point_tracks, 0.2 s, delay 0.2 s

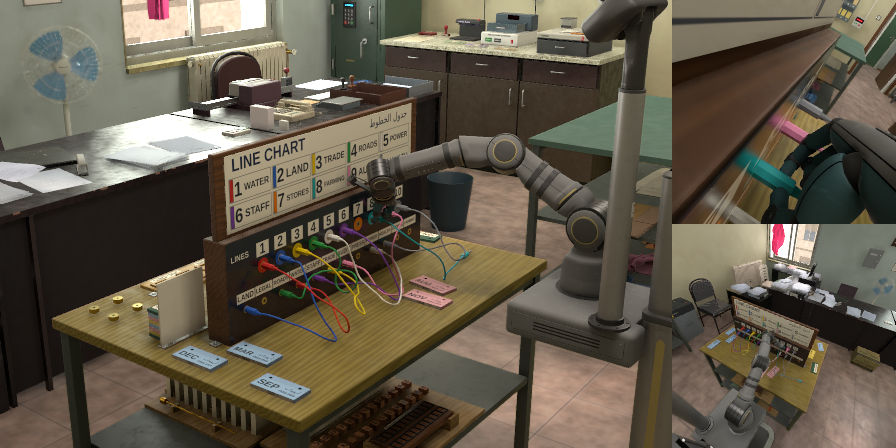R 114 -4 2447, -27 82 50, 61 -26 75, 3, tips 13 28 89, 16 49 92, 6 37 53. Base. Camera 942, -1 -95 -32
0: (391.1, 183.9, 2.386)
1: (375.2, 222.8, 2.438)
2: (380.1, 220.6, 2.455)
3: (0.013, 0.028, 0.089)
4: (0.016, 0.049, 0.092)
5: (0.006, 0.037, 0.053)
base: (0.000, 0.000, 0.000)

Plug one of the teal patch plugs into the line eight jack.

0: (394.8, 181.8, 2.378)
1: (378.3, 221.1, 2.428)
2: (384.2, 218.5, 2.449)
3: (0.012, 0.023, 0.089)
4: (0.015, 0.054, 0.091)
